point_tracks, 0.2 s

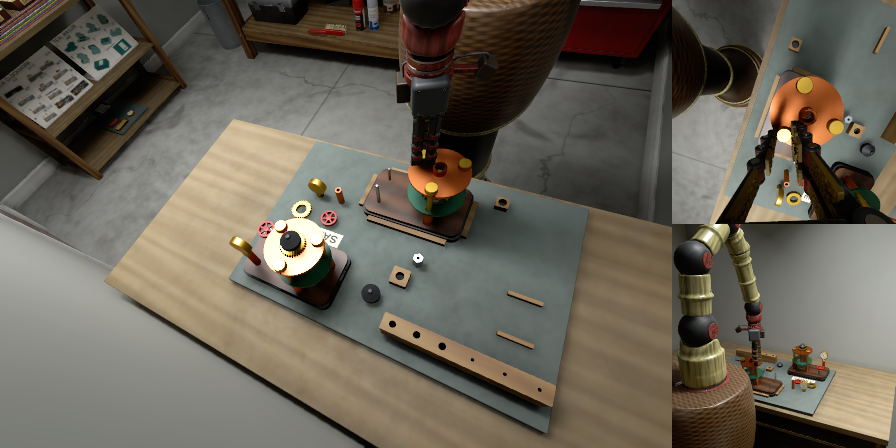R 165 -142 614, 18 49 86, -5 87 -48, 22. Base. Camera 668, -19 -49 -85
0: (425.6, 96.9, 0.511)
1: (420.9, 140.3, 0.624)
2: (422.6, 157.1, 0.604)
base: (0.000, 0.000, 0.000)

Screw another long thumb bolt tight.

0: (426.1, 96.3, 0.511)
1: (425.7, 141.6, 0.620)
2: (418.7, 154.3, 0.608)
